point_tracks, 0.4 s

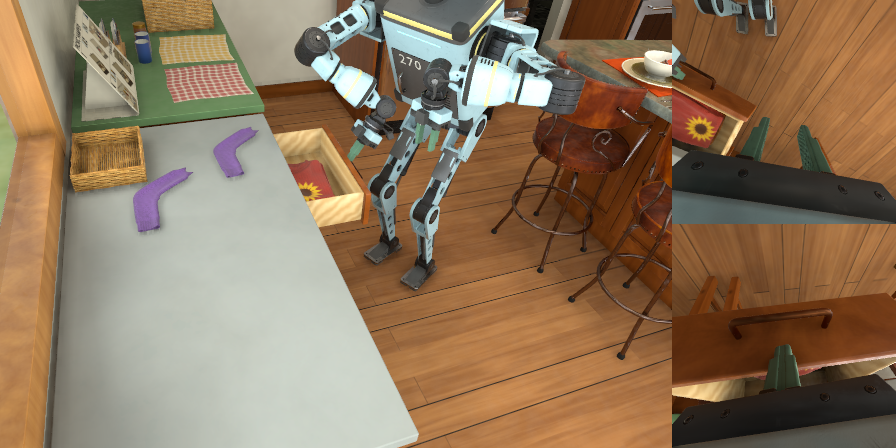R 52 -236 1784, -55 78 32, 47 60 -65, 0. L 259 -235 1473, -5 75 65, 61 54 -58, 40. Base. Camera 1741, 5 -75 -65
0: (369.2, 127.4, 1.746)
1: (348.5, 154.5, 1.790)
2: (351.3, 157.4, 1.777)
10: (431.4, 104.4, 1.394)
11: (431.7, 146.6, 1.455)
12: (416.9, 137.4, 1.490)
base: (0.000, 0.000, 0.000)

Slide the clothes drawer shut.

0: (358.3, 130.4, 1.740)
1: (335.6, 156.2, 1.779)
2: (338.2, 159.2, 1.766)
10: (431.2, 104.3, 1.394)
11: (431.5, 146.5, 1.455)
12: (416.8, 137.3, 1.490)
